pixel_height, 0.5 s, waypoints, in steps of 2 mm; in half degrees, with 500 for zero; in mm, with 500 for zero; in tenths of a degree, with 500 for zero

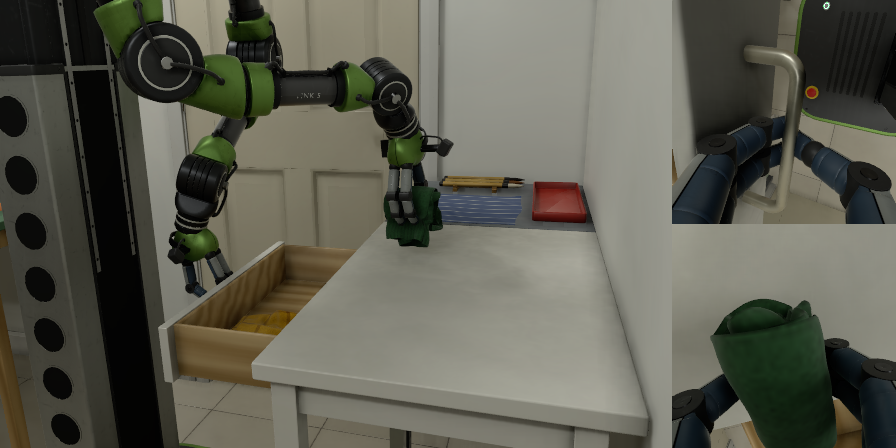R 126 267 1027, 8 100 -5, -50 0 -87, 25, tips 0 -20 145, 12 20 147, -12 24 146. L -239 432 1055, 32 94 -11, -90 34 29, 0, tips 0 7 144, 12 1 145, -12 1 144. Base. Camera 1154, -1 27 96, 100 4 0

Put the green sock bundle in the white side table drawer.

R316216436505497509498t500501500i500498499m500499499 L216297363500500500500t500479488i500515492m500518488 B500500500
